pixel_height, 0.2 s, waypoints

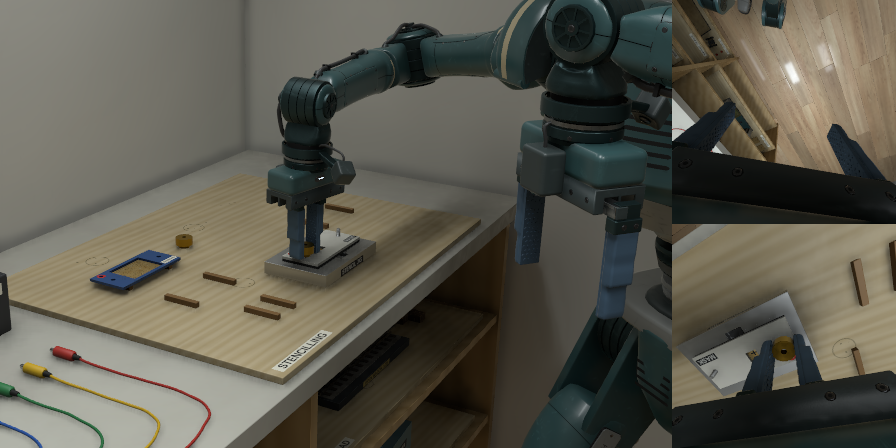R -31 514 1327, -1 100 1, -65 0 -76, 23. L 201 321 780, 0 100 0, 37 0 -93, 110. Base. Camera 567, 1 34 94, 100 -2 0

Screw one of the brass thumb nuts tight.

R304245054499557501490 L566274245 B500500500
